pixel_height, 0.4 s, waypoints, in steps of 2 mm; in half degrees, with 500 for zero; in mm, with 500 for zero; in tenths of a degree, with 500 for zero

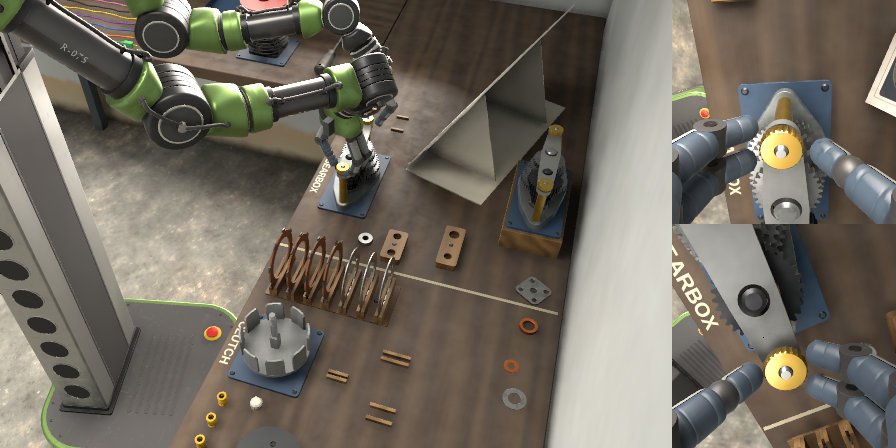R 3 919 1043, 2 100 -1, 79 -2 -61, 26, tips 0 -22 144, 12 22 146, -12 21 146. L 60 920 1200, -3 100 1, 89 3 -46, 32, tips 0 25 146, 12 -24 147, -12 -24 146. Base. Camera 1863, -1 72 69, 100 1 0

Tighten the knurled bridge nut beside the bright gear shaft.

R341151487500500499522t500489501i500510500m500511500 L366103486500500500518t500509500i500491500m500491501 B500500500
